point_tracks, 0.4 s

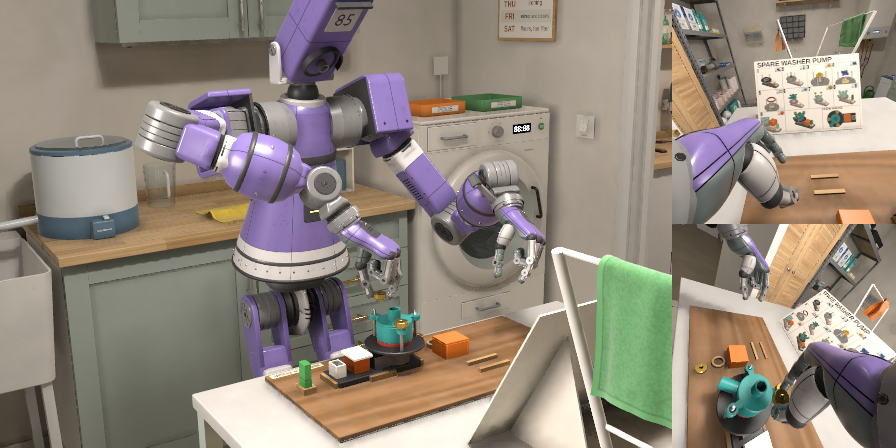R 82 125 1539, 3 97 24, 95 4 -30, 11, tips 15 29 124, 15 64 125, 7 45 63, -10 43 56. L 343 98 1640, -31 94 -11, -71 -16 69, 23, tips 15 -20 125, 15 -73 126, 7 -43 74, -10 -40 66. Base. Camera 665, -3 -97 -24
0: (378.0, 227.5, 1.511)
1: (371.3, 290.0, 1.544)
2: (387.3, 291.1, 1.535)
3: (0.015, 0.029, 0.124)
4: (0.015, 0.064, 0.125)
5: (0.007, 0.045, 0.063)
6: (-0.010, 0.043, 0.056)
10: (527.1, 215.1, 1.653)
11: (500.4, 270.6, 1.655)
12: (519.0, 274.9, 1.626)
13: (0.015, -0.020, 0.125)
14: (0.015, -0.073, 0.126)
15: (0.007, -0.043, 0.074)
16: (-0.010, -0.040, 0.066)
base: (0.000, 0.000, 0.000)

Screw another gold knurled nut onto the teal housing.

0: (372.8, 232.5, 1.559)
1: (368.9, 293.4, 1.589)
2: (379.5, 293.2, 1.588)
3: (0.015, 0.041, 0.121)
4: (0.017, 0.052, 0.122)
10: (527.0, 215.2, 1.653)
11: (500.3, 270.7, 1.655)
12: (518.9, 274.9, 1.626)
14: (0.015, -0.073, 0.125)
16: (-0.010, -0.040, 0.065)
